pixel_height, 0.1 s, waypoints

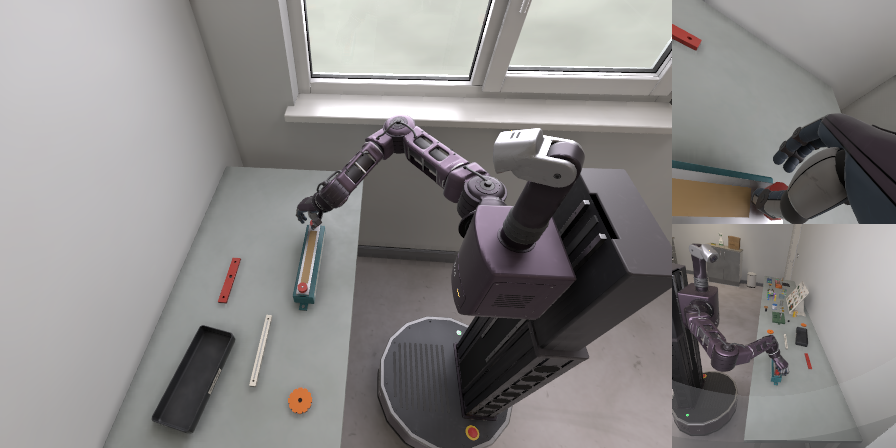R -119 868 697, 0 100 0, -83 0 56, 29, tips 20 20 105, 20 61 105, 6 62 105, -8 33 56, -18 33 50. Base. Camera 942, -3 78 62, 100 4 0

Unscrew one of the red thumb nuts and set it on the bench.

R311218072500499500509t494490500i500500500m500500500r500500500l500500500 B500500499
